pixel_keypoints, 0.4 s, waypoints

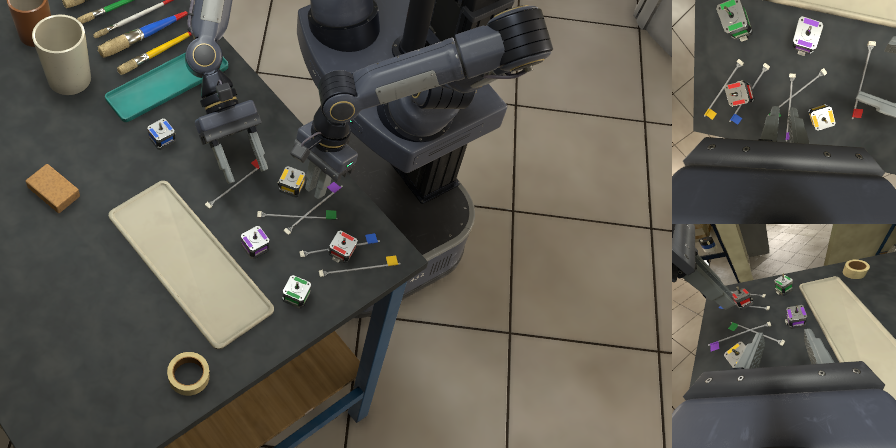R -169 -100 1833, 35 94 8, -89 35 -30, 57. L -37 -68 1816, -19 67 72, -71 -60 36, 13. Camera 2484, 7 -51 -85

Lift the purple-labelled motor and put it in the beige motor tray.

R385409478431482485396511483 L483394493473442502486457503
